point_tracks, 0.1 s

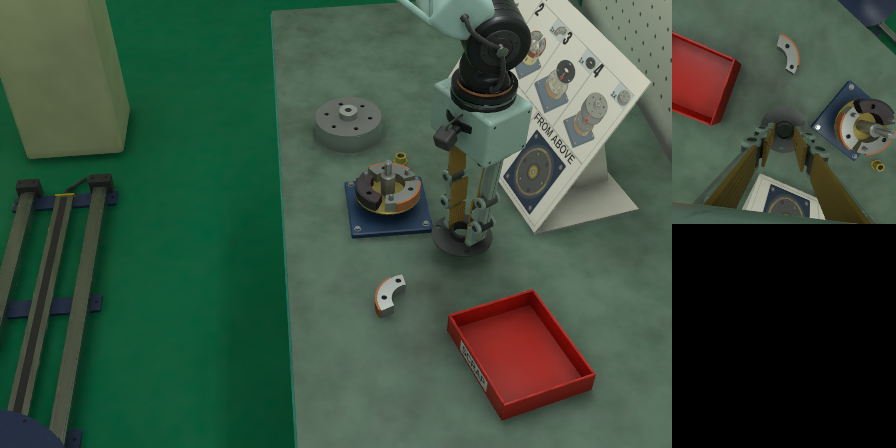R 202 -5 1361, 0 72 69, -58 -56 59, 36. Camera 999, -3 -73 -68
0: (472.8, 160.4, 1.278)
1: (476.9, 230.3, 1.344)
2: (452.8, 210.0, 1.378)

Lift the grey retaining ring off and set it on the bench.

0: (475.8, 178.4, 1.291)
1: (478.9, 244.5, 1.360)
2: (460.3, 229.0, 1.387)
